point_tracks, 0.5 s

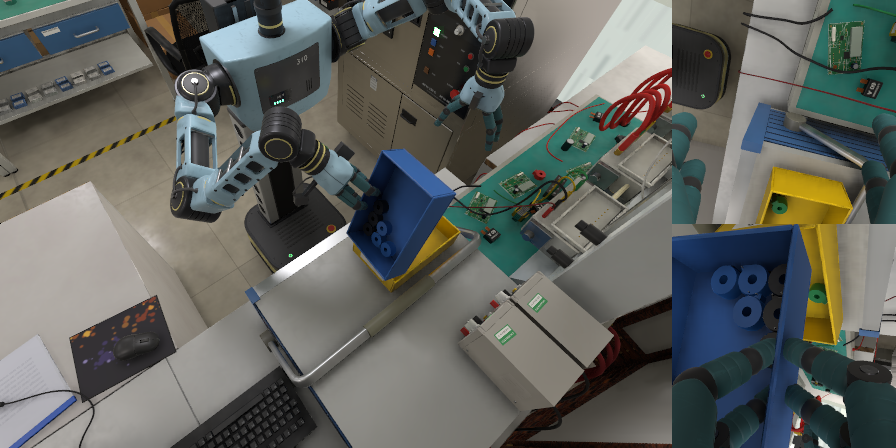R 62 -56 702, 69 41 59, -31 -57 76, 0, tips 19 -8 130, 19 6 130, -19 7 130, -19 -7 131. L 311 -226 827, -1 52 86, 80 52 -30, 112, tips 19 66 131, 19 -66 131, -19 -66 131, -19 66 131. Camera 976, 1 -52 -85
0: (323.4, 164.8, 0.631)
1: (367.8, 197.6, 0.695)
2: (364.1, 192.6, 0.710)
3: (0.019, -0.008, 0.130)
4: (0.019, 0.006, 0.130)
5: (-0.019, 0.007, 0.130)
6: (-0.019, -0.007, 0.131)
10: (485.1, 84.6, 0.724)
11: (491.8, 140.4, 0.807)
12: (441.1, 116.1, 0.847)
13: (0.019, 0.066, 0.131)
14: (0.019, -0.066, 0.131)
15: (-0.019, -0.066, 0.131)
16: (-0.019, 0.066, 0.131)

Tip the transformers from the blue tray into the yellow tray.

0: (354.2, 158.4, 0.684)
1: (402.2, 178.4, 0.735)
2: (398.7, 173.1, 0.749)
3: (0.019, 0.015, 0.115)
4: (0.019, -0.027, 0.104)
5: (-0.019, -0.026, 0.106)
6: (-0.019, 0.029, 0.102)
10: (485.1, 84.5, 0.724)
11: (491.8, 140.3, 0.807)
12: (441.1, 116.0, 0.847)
